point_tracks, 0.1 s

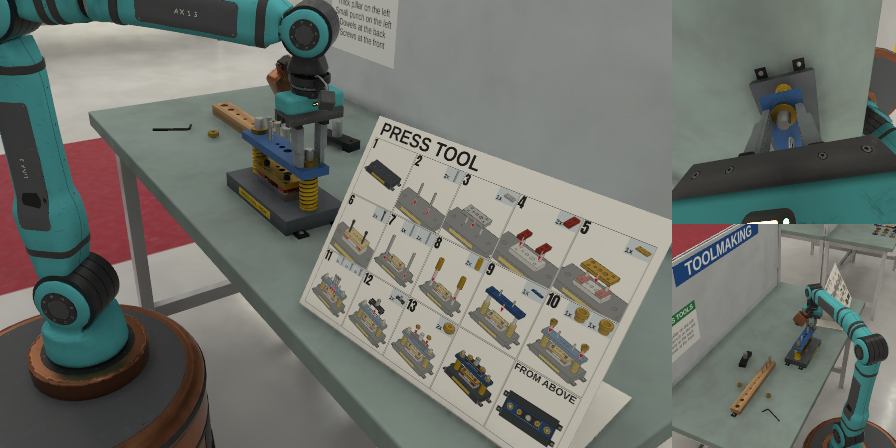R -48 -118 1090, -3 87 50, -83 25 -50, 32. Base. Camera 1418, 3 -88 -48
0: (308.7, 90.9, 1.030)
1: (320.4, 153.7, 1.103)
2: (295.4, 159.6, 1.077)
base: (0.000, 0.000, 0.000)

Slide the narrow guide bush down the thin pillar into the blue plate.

0: (309.1, 92.9, 1.031)
1: (318.4, 155.9, 1.102)
2: (297.9, 160.7, 1.081)
